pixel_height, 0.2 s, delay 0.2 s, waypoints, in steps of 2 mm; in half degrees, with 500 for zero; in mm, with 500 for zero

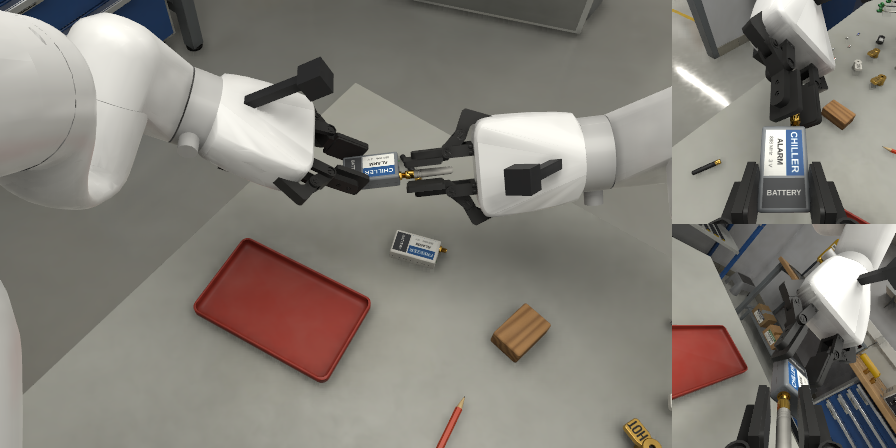R 94 533 408, -98 18 0, -13 -72 68, 19. L 2 530 418, 86 50 0, 0 0 -100, 34. Camera 1559, -1 84 54, 100 1 0

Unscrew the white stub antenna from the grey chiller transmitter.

R430171513497501500500 L342162515500501500466
